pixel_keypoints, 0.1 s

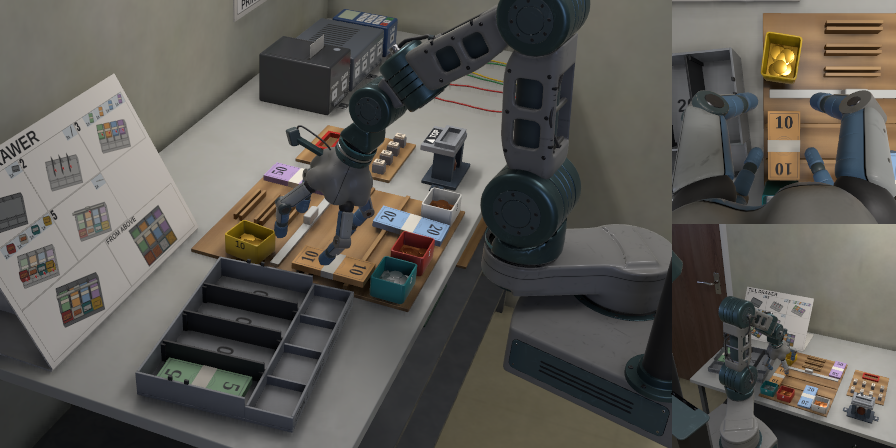R -35 9 1544, -37 71 60, 87 3 50, 97, tips 0 -58 157, 58 0 157, 0 58 157, -58 0 158. Camera 909, 4 -85 -53

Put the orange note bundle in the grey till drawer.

R506439505446517505509520505t500500500i500500500m500500500
